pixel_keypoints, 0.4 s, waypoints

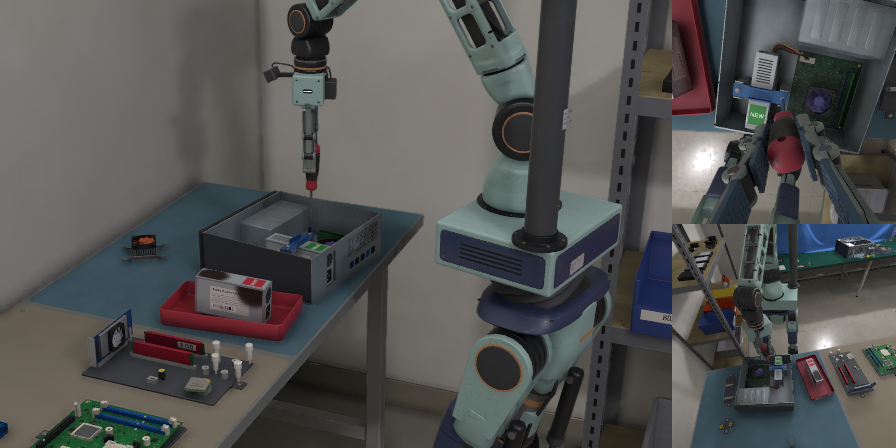R -52 -130 2107, -1 92 38, 8 -38 92, 29. Base. Camera 945, 0 -92 -38

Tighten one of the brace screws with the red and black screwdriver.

R472311498473403501474393497
